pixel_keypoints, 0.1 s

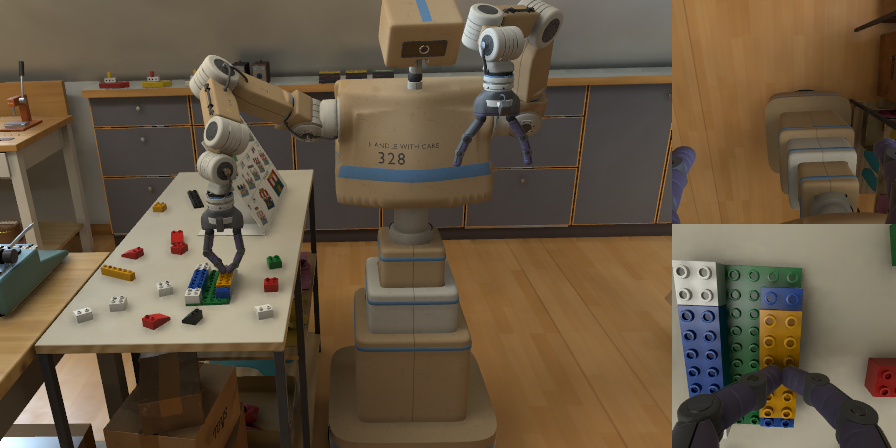R -248 98 1410, 2 93 37, 100 -3 2, 0, tips 0 -8 147, 0 5 147. L 332 -137 1309, 3 93 38, -100 2 2, 126, tips 0 75 146, 0 -74 147. Base. Camera 666, -3 -93 -38

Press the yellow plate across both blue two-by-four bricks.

R384492501383566501396565501t500493504i500506504 L658318499619403499688401499 B500500500
